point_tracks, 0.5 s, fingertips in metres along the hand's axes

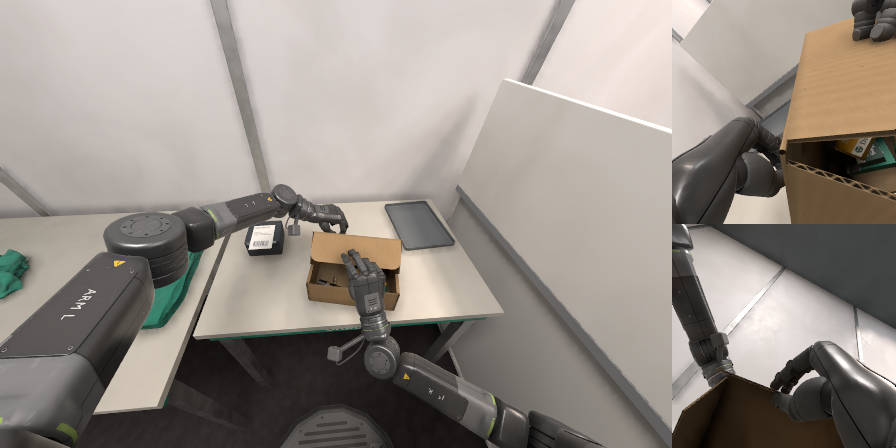R 30 87 557, -30 -62 73, 2 -77 -64, 0, tips 15 40 125, 25 53 126, 7 57 125, -9 40 60, -21 39 54. L 10 38 720, 30 65 69, -93 36 6, 0, tips 15 -42 124, 24 -50 125, 6 -51 125, -10 -41 61, -22 -40 55. Base. Camera 645, 0 -74 -68
0: (366.4, 299.8, 0.469)
1: (347.0, 260.6, 0.563)
2: (347.4, 255.2, 0.550)
3 thumb: (0.015, 0.040, 0.125)
4 index: (0.025, 0.053, 0.126)
5 middle: (0.007, 0.057, 0.125)
6 ring: (-0.009, 0.040, 0.060)
7 little: (-0.021, 0.039, 0.054)
10: (325.8, 208.9, 0.637)
11: (335.3, 236.1, 0.720)
12: (341.1, 233.8, 0.719)
13 thumb: (0.015, -0.042, 0.124)
14 index: (0.024, -0.050, 0.125)
15 middle: (0.006, -0.051, 0.125)
16 ring: (-0.010, -0.041, 0.061)
17 little: (-0.022, -0.040, 0.055)
base: (0.000, 0.000, 0.000)

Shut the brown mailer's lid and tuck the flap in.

0: (365.0, 301.8, 0.502)
1: (347.1, 260.7, 0.587)
2: (347.4, 256.4, 0.572)
3 thumb: (0.017, 0.055, 0.119)
4 index: (0.022, 0.043, 0.123)
5 middle: (0.006, 0.048, 0.122)
6 ring: (-0.010, 0.042, 0.056)
7 little: (-0.021, 0.040, 0.052)
10: (326.0, 209.6, 0.637)
11: (335.3, 236.8, 0.720)
12: (341.2, 234.6, 0.719)
13 thumb: (0.016, -0.045, 0.123)
14 index: (0.024, -0.048, 0.124)
15 middle: (0.006, -0.048, 0.124)
16 ring: (-0.010, -0.040, 0.061)
17 little: (-0.021, -0.040, 0.055)
